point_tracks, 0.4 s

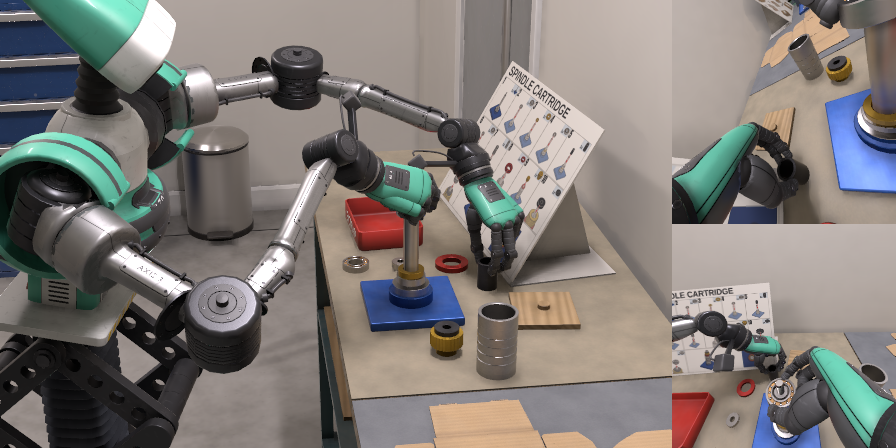R 117 -28 1754, 10 44 89, 99 3 -13, 24, tips 17 21 124, 16 74 125, 7 45 62, -10 43 56, -22 42 51. L 255 64 1869, 3 91 41, -53 -33 78, 26, tips 15 -24 124, 24 -65 126, 6 -64 125, -10 -43 56, -22 -42 51. Camera 875, -2 -91 -41
0: (406.0, 168.8, 1.646)
1: (395.6, 205.0, 1.756)
2: (423.6, 205.8, 1.751)
3: (0.017, 0.021, 0.124)
4: (0.016, 0.074, 0.125)
5: (0.007, 0.045, 0.062)
6: (-0.010, 0.043, 0.056)
7: (-0.022, 0.042, 0.051)
10: (489.6, 194.9, 1.819)
11: (479.1, 256.3, 1.887)
12: (496.6, 266.2, 1.851)
13: (0.015, -0.024, 0.124)
14: (0.024, -0.065, 0.126)
15: (0.006, -0.064, 0.125)
16: (-0.010, -0.043, 0.056)
17: (-0.022, -0.042, 0.051)

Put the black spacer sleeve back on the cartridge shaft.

0: (405.7, 183.6, 1.655)
1: (400.1, 218.9, 1.765)
2: (418.4, 219.5, 1.761)
3: (0.020, 0.059, 0.109)
4: (0.021, 0.035, 0.110)
7: (-0.021, 0.042, 0.051)
10: (489.6, 194.8, 1.819)
11: (481.8, 257.8, 1.881)
12: (493.7, 264.5, 1.856)
13: (0.017, -0.044, 0.119)
14: (0.023, -0.054, 0.123)
15: (0.006, -0.056, 0.122)
16: (-0.010, -0.043, 0.055)
